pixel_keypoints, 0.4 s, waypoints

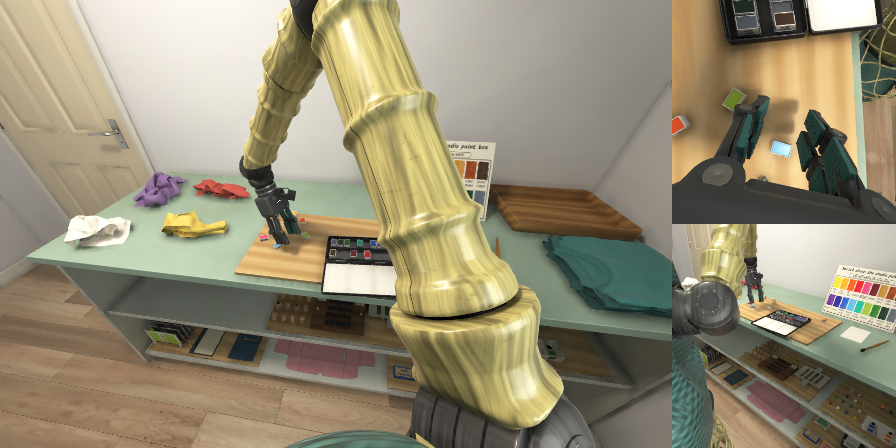R -157 33 804, 31 85 42, -48 52 -71, 47. Base. Head -40 36. Camera 571, 0 -81 -59

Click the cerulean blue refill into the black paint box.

R426467507449508504434525506 B500500500
